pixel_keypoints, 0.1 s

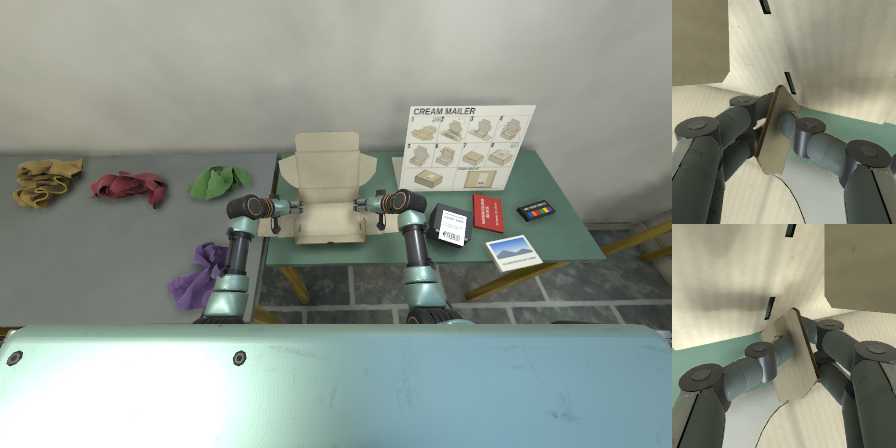R 91 -71 815, -46 -7 89, -89 10 -45, 0, tips 0 -1 141, 12 13 148, -12 10 148. L -144 -63 811, 42 -10 90, -91 -4 42, 0, tips 0 3 142, 12 -9 148, -12 -10 147. Base. Head 0 60. Camera 712, 0 -50 -86

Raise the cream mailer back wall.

R544470517525474515520475515t500514493i500474486m500474486 L438474517458478515463478515t500484491i500524487m500525487 B500500500 E500500
